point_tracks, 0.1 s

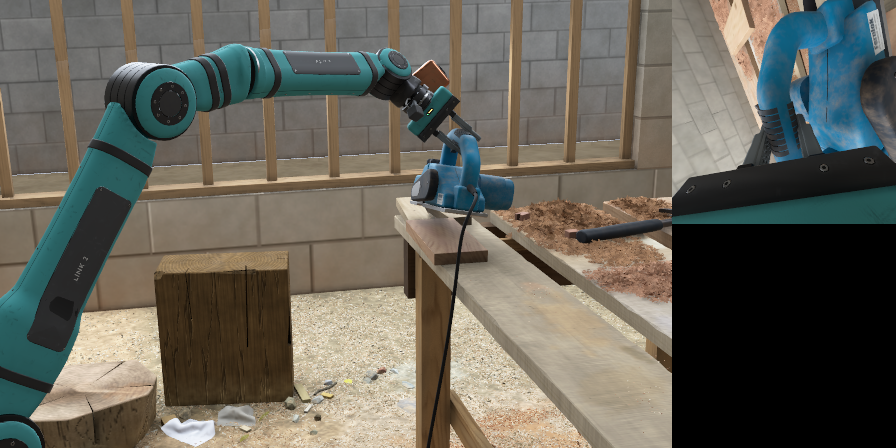R 274 -166 1750, 77 63 9, -64 75 19, 32. Camera 1293, -3 -96 -26
0: (423.4, 105.7, 1.740)
1: (475.8, 133.4, 1.745)
2: (459.2, 152.5, 1.755)

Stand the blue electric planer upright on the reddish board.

0: (422.5, 102.6, 1.737)
1: (473.3, 132.4, 1.744)
2: (459.6, 148.0, 1.752)
